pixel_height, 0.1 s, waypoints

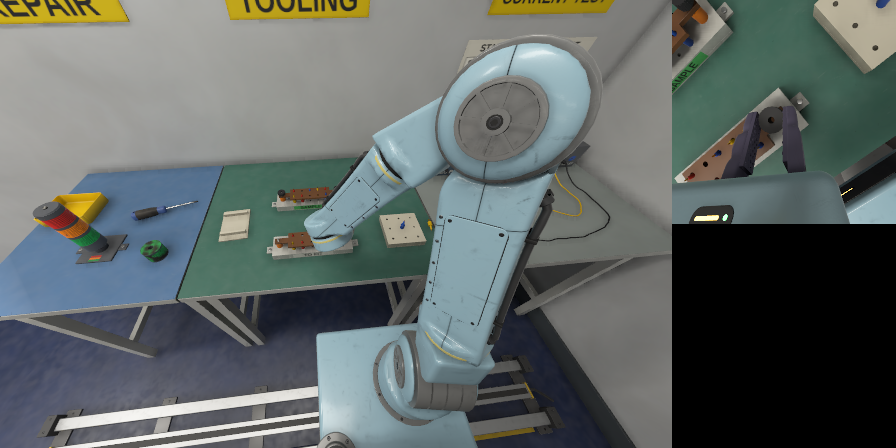R 35 501 400, 26 77 59, 92 0 -40, 25. Base. Camera 585, 0 77 64, 100 0 0

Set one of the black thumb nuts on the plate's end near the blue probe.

R348230077500500500490 B500500500
